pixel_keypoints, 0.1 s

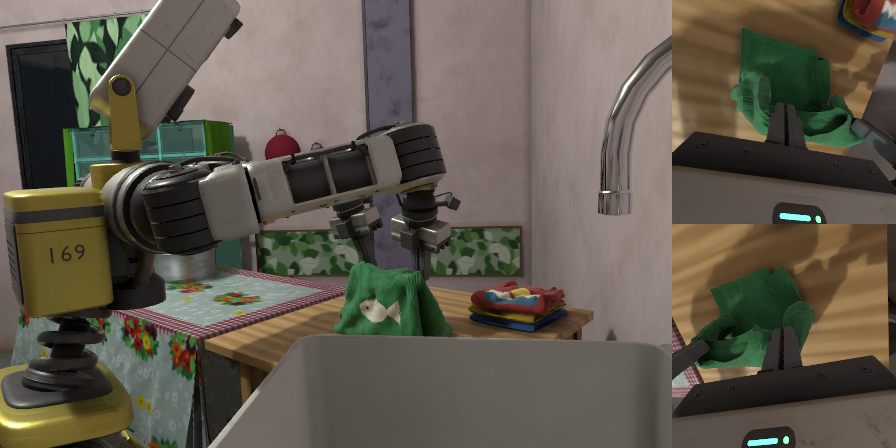R 175 102 1110, 10 90 43, 71 24 -66, 3. L 75 88 1213, 34 92 17, 69 -13 -71, 2. Base. Camera 400, -5 -99 -12

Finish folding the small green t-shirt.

R575495483572575478579579481 L506484486525561482520562479 B500500500
